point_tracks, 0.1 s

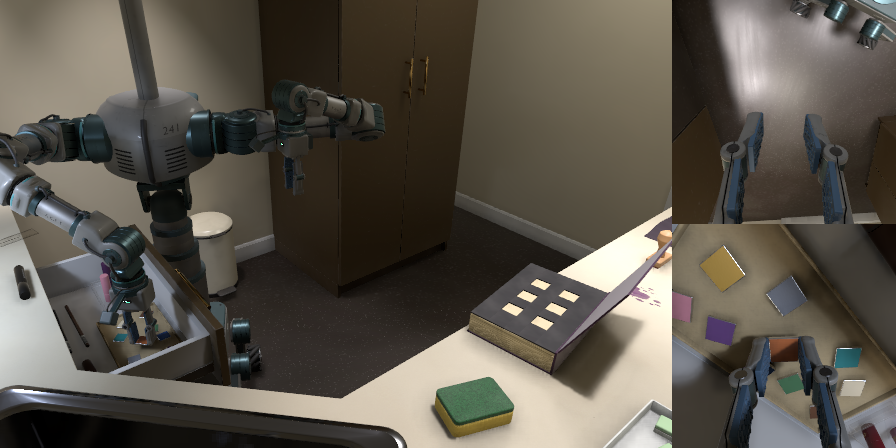R -415 240 1079, 0 88 47, -100 -3 6, 25. L -103 -95 1239, -1 89 46, -48 -40 78, 36. Base. Camera 743, 0 -89 -46
0: (130.8, 288.8, 1.023)
1: (151.6, 335.4, 1.078)
2: (131.1, 334.3, 1.081)
10: (291.4, 137.4, 1.184)
11: (288.4, 180.7, 1.261)
12: (297.9, 188.5, 1.217)
base: (0.000, 0.000, 0.000)

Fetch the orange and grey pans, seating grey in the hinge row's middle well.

0: (125.9, 273.2, 1.006)
1: (145.1, 321.3, 1.061)
2: (128.8, 320.5, 1.064)
10: (286.1, 141.1, 1.175)
11: (283.4, 184.5, 1.252)
12: (292.8, 192.5, 1.208)
